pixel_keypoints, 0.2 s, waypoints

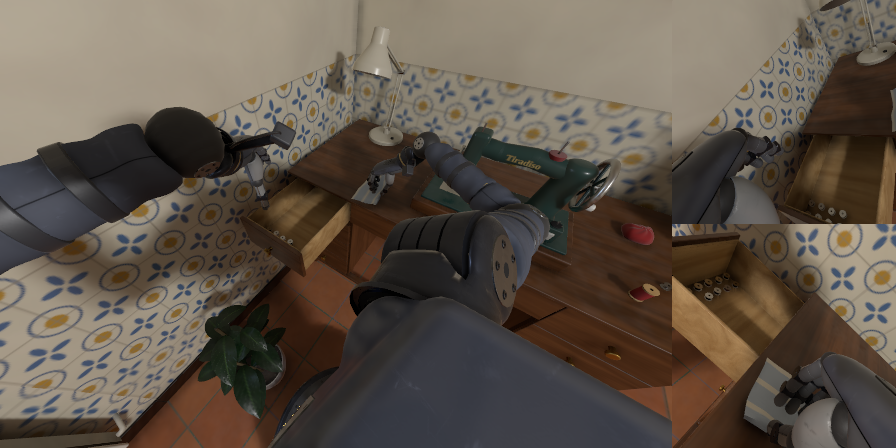R 156 -117 804, 1 66 75, -89 -34 31, 14, tips 16 38 124, 21 67 125, 4 67 125, -12 68 122, -28 70 109. L -149 -90 471, 8 47 88, 15 87 -47, 96, tips 15 12 123, 21 -106 124, 4 -106 125, -13 -107 122, -28 -104 102. Camera 1348, 0 -65 -76

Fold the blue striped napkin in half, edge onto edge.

R547411510548457507536450511t500500500i500500500m500500500r500500500l500500500
